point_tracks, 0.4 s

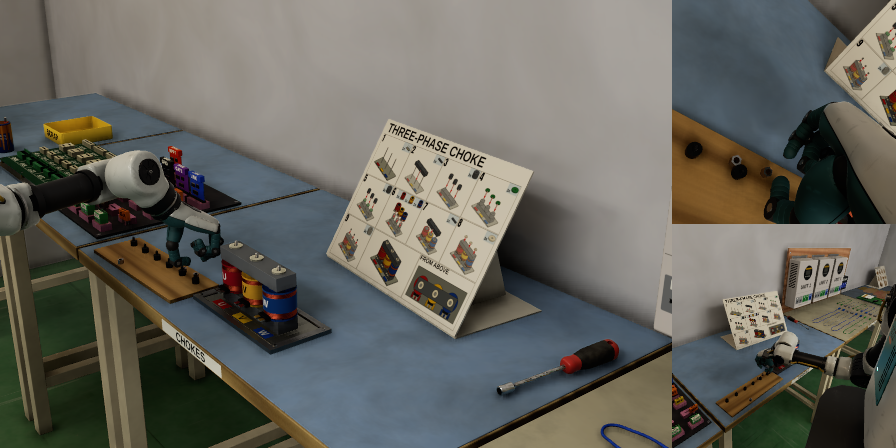R -250 75 1591, 1 94 35, 82 -21 53, 9, tips 17 30 106, 18 64 108, 6 44 74, -10 40 66, -21 39 59. Base. Camera 663, -1 -94 -35
0: (191.1, 201.5, 1.549)
1: (188.2, 266.5, 1.583)
2: (203.0, 262.7, 1.599)
3: (0.017, 0.030, 0.106)
4: (0.018, 0.064, 0.108)
5: (0.006, 0.044, 0.074)
6: (-0.010, 0.040, 0.066)
7: (-0.021, 0.039, 0.059)
base: (0.000, 0.000, 0.000)

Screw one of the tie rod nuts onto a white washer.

0: (190.7, 206.2, 1.555)
1: (187.4, 270.2, 1.592)
2: (203.7, 267.8, 1.601)
3: (0.017, 0.029, 0.107)
4: (0.018, 0.065, 0.108)
7: (-0.021, 0.039, 0.060)
